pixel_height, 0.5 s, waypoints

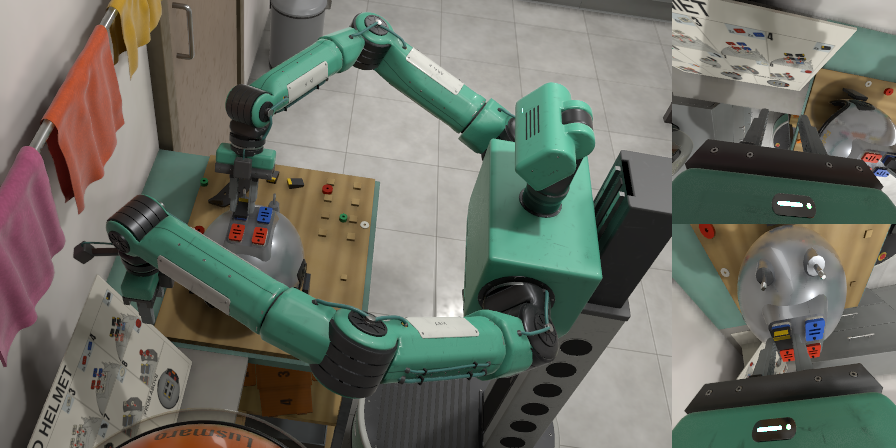R -85 1077 963, -4 92 -39, 99 0 -11, 25. L -214 1037 689, 0 100 0, 11 0 99, 45. Base. Camera 1350, 7 75 65, 100 -10 0

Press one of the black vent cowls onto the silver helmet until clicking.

R241208264501500499490 L151304312500500500500 B500500500
